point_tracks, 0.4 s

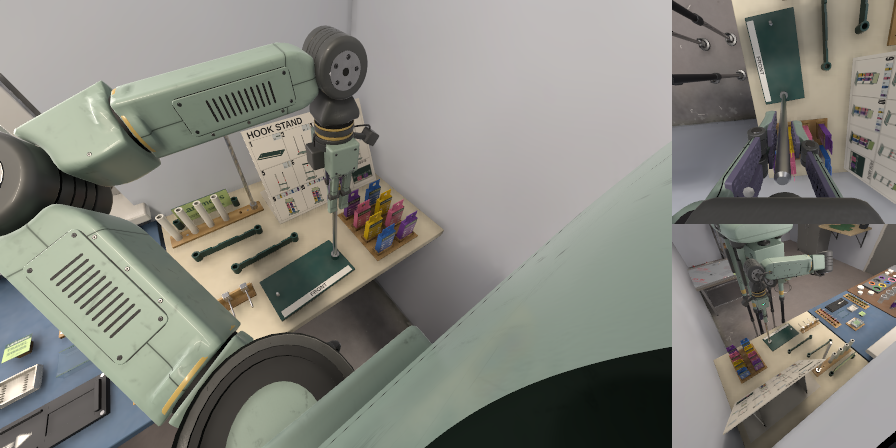R -3 -54 483, 0 63 77, -45 -69 57, 18. Base. Camera 592, 0 -63 -77
0: (333.3, 148.2, 0.390)
1: (337.7, 203.6, 0.472)
2: (329.9, 192.5, 0.493)
base: (0.000, 0.000, 0.000)

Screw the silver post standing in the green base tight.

0: (332.7, 148.4, 0.389)
1: (341.8, 199.6, 0.479)
2: (324.6, 196.5, 0.485)
